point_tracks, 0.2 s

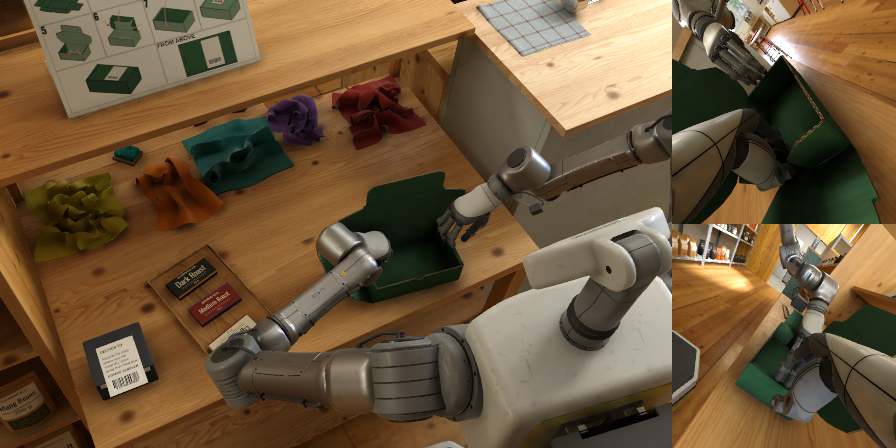R 286 35 1664, -18 62 76, -92 18 -36, 19, tips 16 32 134, 25 68 135, 6 68 134, -11 70 131. L 75 96 1685, -16 38 91, -88 35 -30, 0, tips 17 -41 134, 24 -56 133, 6 -55 132, -12 -55 130. Base. Camera 1433, 5 -59 -81
0: (474.3, 204.7, 1.573)
1: (464.6, 236.3, 1.671)
2: (450.2, 239.4, 1.657)
3: (0.016, 0.032, 0.134)
4: (0.025, 0.068, 0.135)
5: (0.006, 0.068, 0.134)
6: (-0.011, 0.070, 0.131)
10: (377.6, 245.9, 1.576)
11: (363.1, 265.3, 1.682)
12: (370.4, 262.2, 1.689)
13: (0.017, -0.041, 0.134)
14: (0.024, -0.056, 0.133)
15: (0.006, -0.055, 0.132)
16: (-0.012, -0.055, 0.130)
base: (0.000, 0.000, 0.000)

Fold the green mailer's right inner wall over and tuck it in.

0: (472.1, 202.6, 1.563)
1: (465.5, 233.6, 1.664)
2: (447.6, 237.5, 1.648)
3: (0.015, 0.030, 0.134)
4: (0.024, 0.076, 0.138)
5: (0.007, 0.076, 0.138)
6: (-0.011, 0.072, 0.131)
10: (377.5, 248.8, 1.586)
11: (363.0, 268.5, 1.692)
12: (370.3, 265.4, 1.698)
13: (0.019, -0.063, 0.125)
14: (0.023, -0.049, 0.131)
15: (0.007, -0.055, 0.132)
